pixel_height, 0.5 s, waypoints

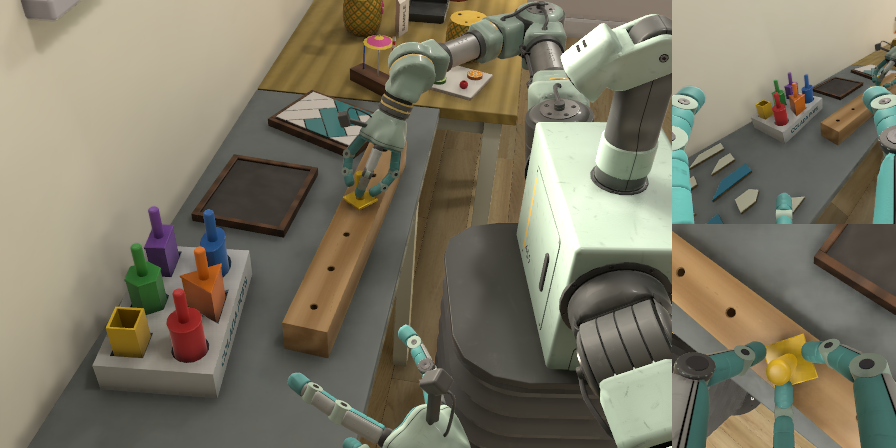R 35 838 1132, -38 88 -30, 12 37 92, 37, tips 0 -27 147, 23 13 147, -23 13 146. L 10 641 499, -59 14 79, 72 -35 60, 142, tips 0 82 147, 71 -41 147, -71 -41 147. Base. Camera 943, -1 64 77, 100 2 0

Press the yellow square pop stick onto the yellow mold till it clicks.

R360185104499500500484t500509500i492496500m507497500 L355389302 B500500500
